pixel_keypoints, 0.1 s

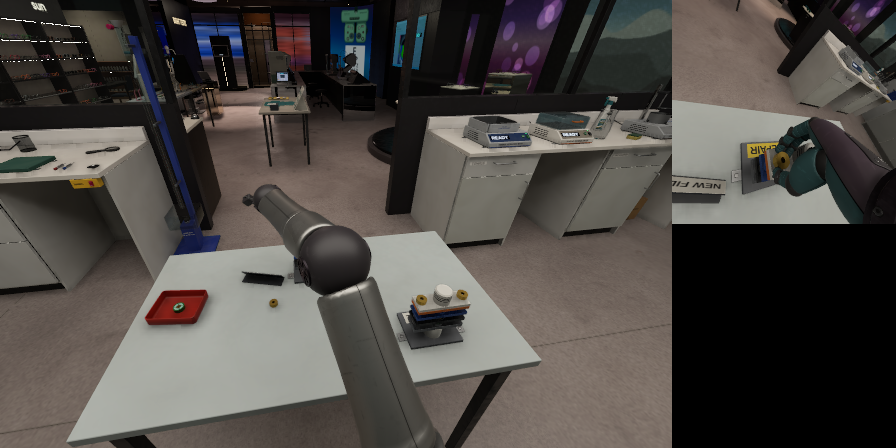R -129 54 868, 0 84 55, 45 -49 75, 20, tips 14 29 124, 24 64 125, 6 65 125, -9 40 60, -21 40 55. Base. Camera 672, 0 -84 -54

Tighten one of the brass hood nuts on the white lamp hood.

R456476499459531492460518506t500497500i500503500m500503500r500500500l500500500 B500500500
